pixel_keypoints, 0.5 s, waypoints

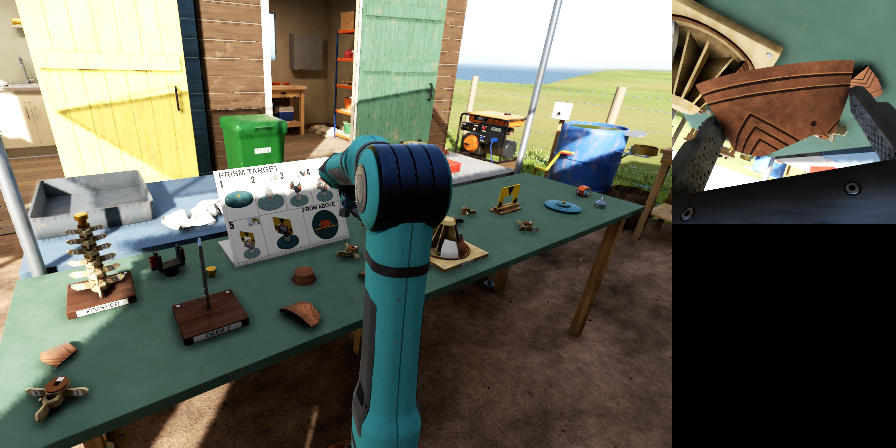R 125 -34 1197, 56 53 64, -82 22 54, 98. Base. Camera 599, 3 -91 -41

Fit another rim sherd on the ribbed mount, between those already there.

R557490519592520497571505518 B500500500
